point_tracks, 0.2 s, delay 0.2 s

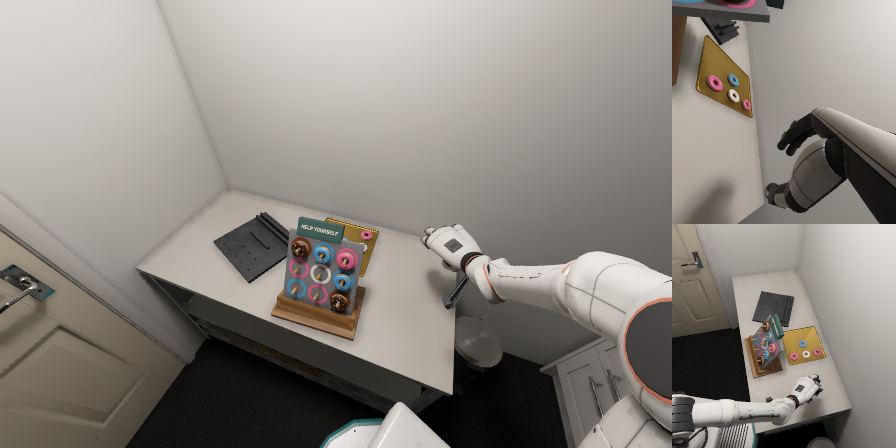R 350 99 822, 32 25 91, -52 -76 39, 64, tips 21 24 177, 34 109 178, 9 109 178, -14 57 94, -30 56 85. Base. Head 42 45. Camera 848, 0 -71 -70
0: (442.0, 247.0, 0.712)
1: (448.1, 262.9, 0.805)
2: (430.9, 242.7, 0.838)
3: (0.021, 0.024, 0.177)
4: (0.034, 0.109, 0.178)
5: (0.009, 0.109, 0.178)
6: (-0.014, 0.057, 0.094)
7: (-0.030, 0.056, 0.085)
base: (0.000, 0.000, 0.000)
head: (0.738, 0.777)

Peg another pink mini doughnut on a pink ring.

0: (410.9, 226.7, 0.795)
1: (420.8, 247.3, 0.878)
2: (406.8, 229.7, 0.920)
4: (0.033, 0.108, 0.178)
5: (0.009, 0.108, 0.178)
